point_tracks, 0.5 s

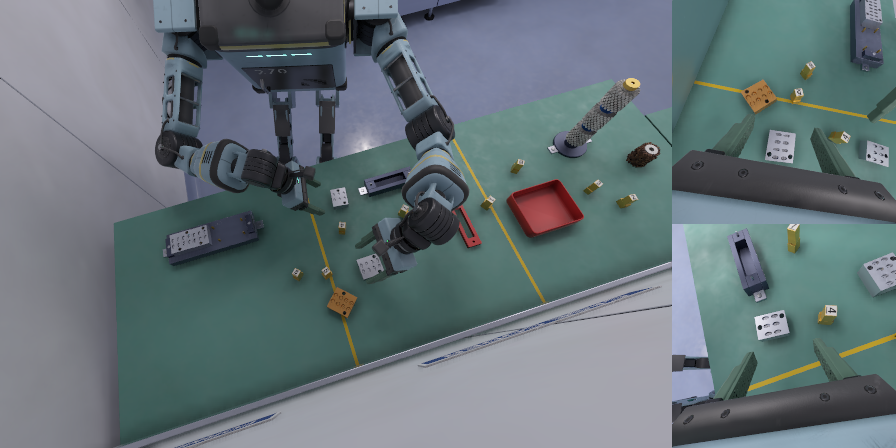R -51 -73 875, 59 25 77, 15 90 -40, 78. L 72 90 746, -54 46 71, -27 -89 37, 78. Base. Camera 1647, -5 -38 -92
0: (286.1, 181.6, 0.783)
1: (314.5, 181.5, 0.895)
2: (319.0, 212.5, 0.856)
10: (400.5, 240.0, 0.661)
11: (359.5, 242.2, 0.764)
12: (372.1, 281.3, 0.728)
base: (0.000, 0.000, 0.000)

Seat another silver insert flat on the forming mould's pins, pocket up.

0: (285.1, 182.2, 0.783)
1: (313.8, 182.0, 0.895)
2: (318.2, 213.0, 0.856)
10: (399.2, 240.6, 0.661)
11: (358.5, 242.7, 0.764)
12: (371.0, 281.8, 0.728)
base: (-0.014, 0.013, 0.048)
